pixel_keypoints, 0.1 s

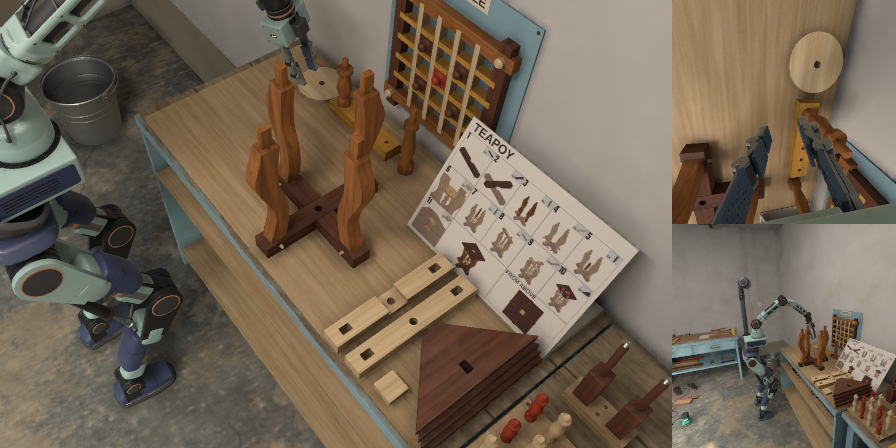R -75 -372 1591, 25 52 82, 53 -78 33, 40. Base. Camera 1247, 1 -59 -81

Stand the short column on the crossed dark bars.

R471187494482260490488233496 B500500500
